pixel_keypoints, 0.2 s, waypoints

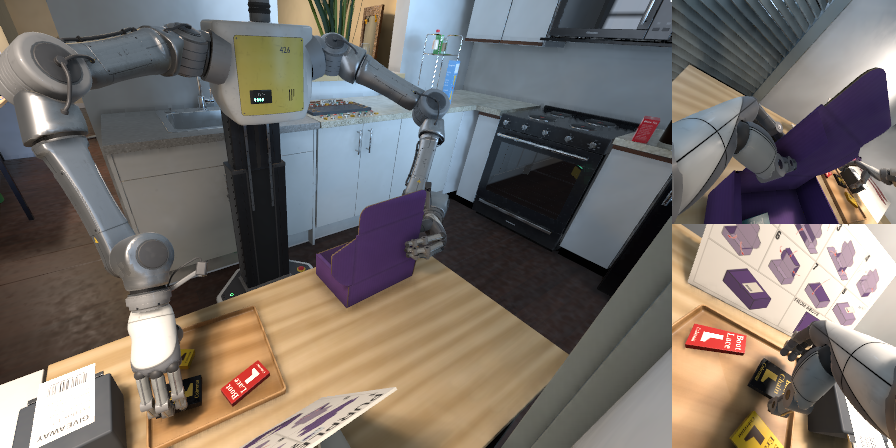R -284 281 549, -5 84 53, 35 52 -78, 71, tips 11 7 134, 25 95 135, 6 94 135, -11 95 131. L 192 58 797, -84 39 -36, -53 -47 71, 3, tips 15 -29 134, 25 -48 133, 6 -48 133, -11 -52 132. Base. Camera 1397, 5 -84 -53

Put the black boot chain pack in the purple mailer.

R330683530346710528344783523t500500500m500500500r500500500 L605504500570529497574533503t501472491i495514493m498513491r500500500 B500500500
